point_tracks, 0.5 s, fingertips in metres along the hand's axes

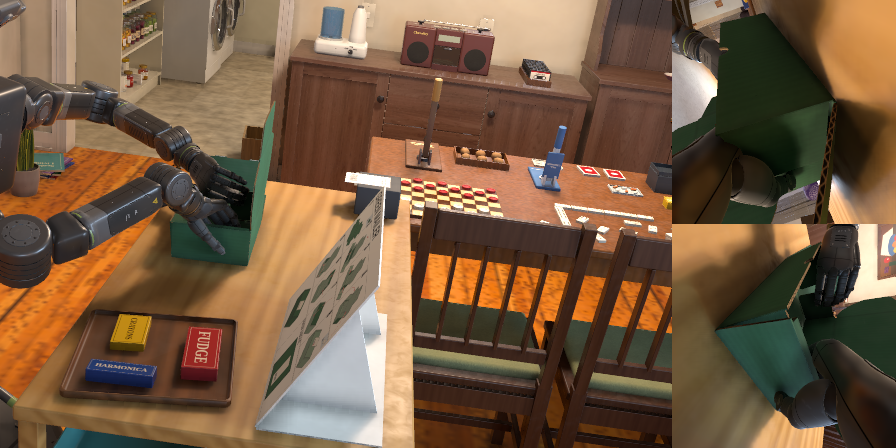R -239 52 1766, 45 83 33, 4 -39 92, 4, tips 15 47 121, 21 66 124, 4 66 125, -12 66 121, -27 68 109. L -224 -57 1983, 88 45 18, -1 -35 94, 0, tips 13 -38 125, 21 -50 125, 3 -51 123, -13 -48 122, -28 -50 110. Base. Camera 779, 12 -92 -38
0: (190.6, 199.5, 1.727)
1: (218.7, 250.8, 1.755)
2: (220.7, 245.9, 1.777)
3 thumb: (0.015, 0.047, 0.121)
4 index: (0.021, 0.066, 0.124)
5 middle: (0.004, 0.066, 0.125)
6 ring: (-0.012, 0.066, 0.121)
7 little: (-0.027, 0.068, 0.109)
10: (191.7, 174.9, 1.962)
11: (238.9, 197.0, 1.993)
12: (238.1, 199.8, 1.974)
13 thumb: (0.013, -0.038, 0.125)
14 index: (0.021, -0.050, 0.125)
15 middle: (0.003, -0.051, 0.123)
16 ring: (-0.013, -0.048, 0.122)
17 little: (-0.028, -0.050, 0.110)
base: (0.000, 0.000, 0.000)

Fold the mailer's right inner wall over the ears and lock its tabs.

0: (180.8, 209.4, 1.738)
1: (218.1, 254.6, 1.762)
2: (219.8, 250.7, 1.780)
3 thumb: (0.017, 0.050, 0.121)
4 index: (0.021, 0.064, 0.124)
5 middle: (0.004, 0.060, 0.123)
6 ring: (-0.012, 0.063, 0.120)
7 little: (-0.027, 0.067, 0.109)
10: (191.2, 179.3, 1.969)
11: (238.9, 200.2, 1.999)
12: (238.1, 203.0, 1.980)
13 thumb: (0.018, -0.062, 0.115)
14 index: (0.020, -0.039, 0.120)
15 middle: (0.004, -0.045, 0.120)
16 ring: (-0.013, -0.047, 0.122)
17 little: (-0.027, -0.050, 0.110)
